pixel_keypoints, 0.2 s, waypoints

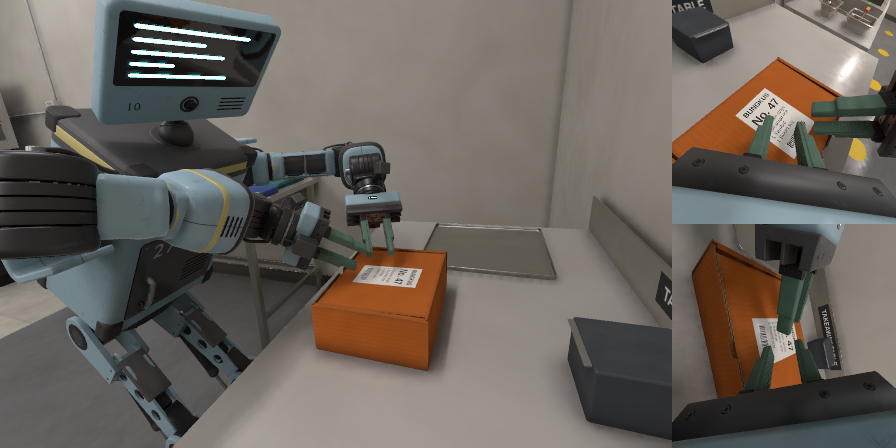R 35 59 644, 91 38 16, 41 -80 -45, 30. L 84 48 669, 8 82 -57, -100 8 -2, 30. Base. Camera 376, -8 -95 -30

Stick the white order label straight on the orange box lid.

R444504428502561434516524427 L533442550527511555554507555 B500500500
